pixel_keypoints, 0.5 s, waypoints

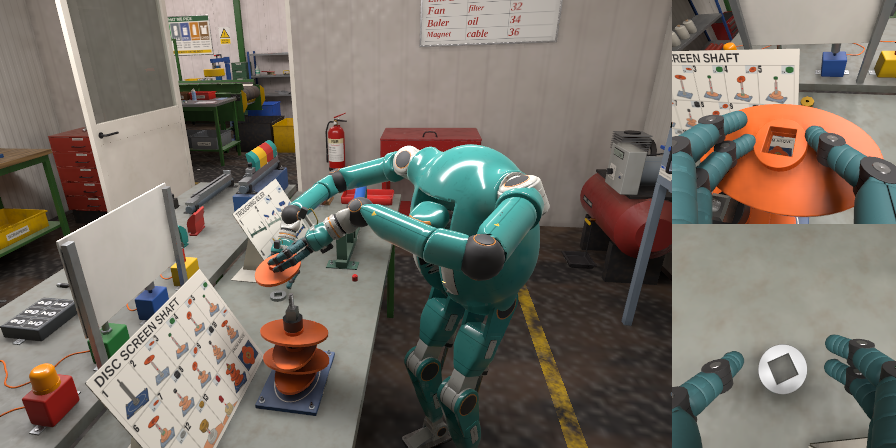R -197 195 1483, -19 96 -20, -96 -15 22, 69, tips 0 -43 145, 12 43 147, -12 43 146. L -140 88 1103, -85 50 18, 6 -24 97, 45, tips 0 27 147, 12 -39 147, -12 -32 149. Base. Camera 1580, -4 -92 -38

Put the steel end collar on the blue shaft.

R448533500455590500427582501t500500500i500500500m500500501 L501537429459569424457581434t500491498i500500500m500513498 B500500500
